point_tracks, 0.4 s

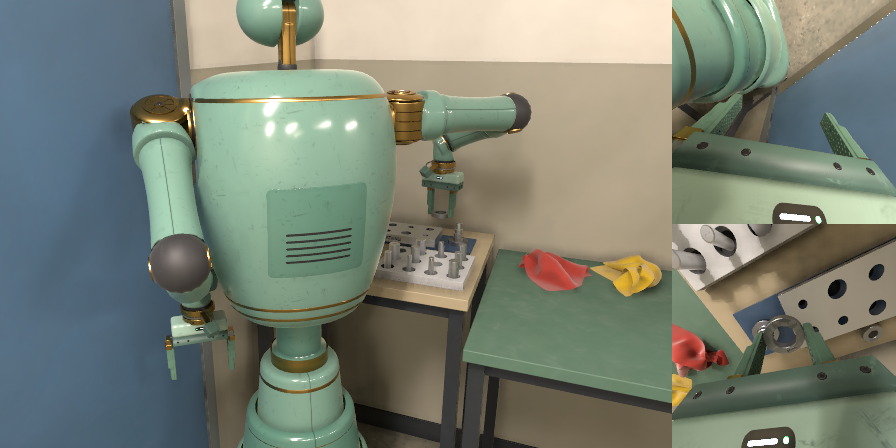R 310 -37 1663, 0 95 31, -84 -17 51, 52. L -286 309 1208, 0 95 31, -95 10 -29, 110. Base. Camera 1448, 0 -95 -31
0: (442.1, 170.6, 1.625)
1: (451.3, 212.3, 1.644)
2: (428.4, 208.4, 1.681)
10: (197.5, 316.6, 1.171)
11: (170.5, 372.1, 1.189)
12: (232.3, 361.7, 1.227)
base: (0.000, 0.000, 0.000)

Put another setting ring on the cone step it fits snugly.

0: (461.3, 171.6, 1.625)
1: (468.5, 213.0, 1.646)
2: (448.5, 209.6, 1.679)
10: (197.4, 316.6, 1.171)
11: (170.4, 372.1, 1.189)
12: (232.2, 361.7, 1.227)
